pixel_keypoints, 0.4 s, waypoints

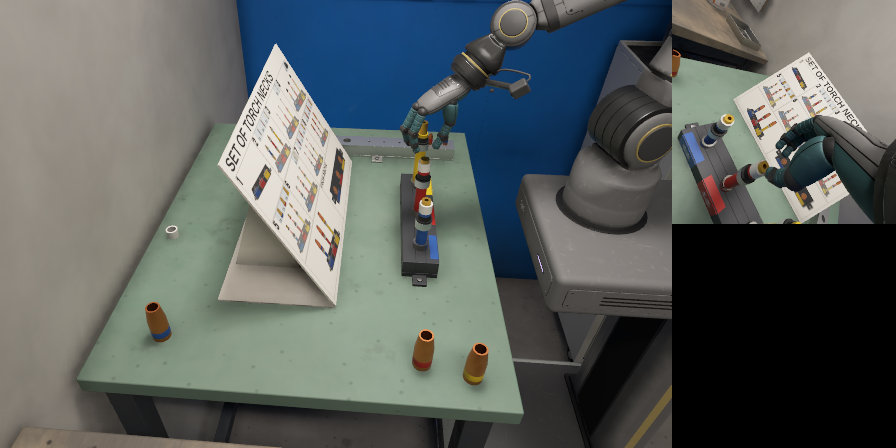R 151 -133 848, -8 77 64, -96 11 -25, 25, tips 13 22 104, 20 60 105, 5 58 105. Base. Camera 627, 0 -77 -64

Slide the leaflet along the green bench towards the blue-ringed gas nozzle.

R607244471605351475578354473t500498501i500500500m500501501 B501500500
